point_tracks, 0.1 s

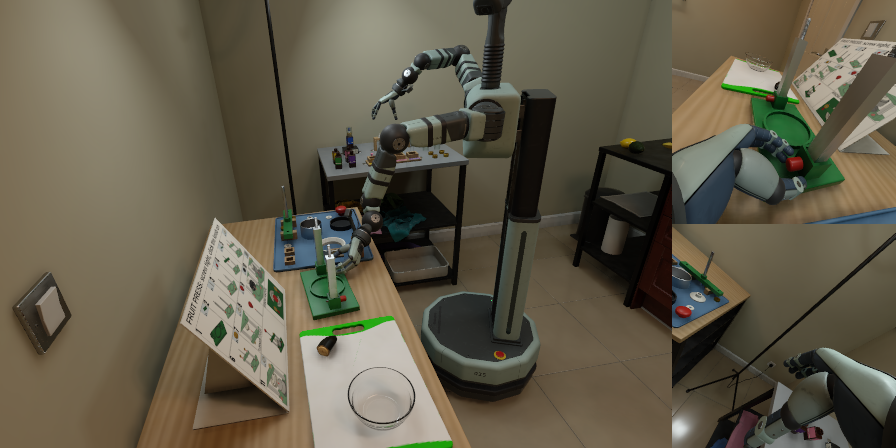R 219 -476 1736, -1 93 37, -99 -5 9, 81, tips 13 -10 103, 18 89 104, 3 90 105, -11 90 102. L -13 127 1206, -87 49 7, -26 -58 77, 28, tips 13 -19 104, 20 -60 105, 6 -60 105, -8 -34 59. Base. Camera 1529, -7 -89 -45
0: (385.5, 88.1, 1.691)
1: (395.2, 116.8, 1.731)
2: (372.6, 116.2, 1.740)
3: (0.013, -0.010, 0.103)
4: (0.018, 0.089, 0.104)
5: (0.003, 0.090, 0.105)
6: (-0.011, 0.090, 0.102)
10: (364.6, 244.9, 1.197)
11: (329.0, 258.8, 1.224)
12: (332.9, 269.0, 1.187)
13: (0.013, -0.019, 0.104)
14: (0.020, -0.060, 0.105)
15: (0.006, -0.060, 0.105)
16: (-0.008, -0.034, 0.059)
base: (0.000, 0.000, 0.000)

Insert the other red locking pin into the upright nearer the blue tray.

0: (385.4, 88.2, 1.691)
1: (395.1, 116.8, 1.731)
2: (372.5, 116.3, 1.740)
10: (368.1, 243.4, 1.195)
11: (332.2, 257.1, 1.223)
12: (336.4, 267.5, 1.186)
13: (0.013, -0.020, 0.104)
15: (0.006, -0.062, 0.105)
16: (-0.009, -0.035, 0.062)
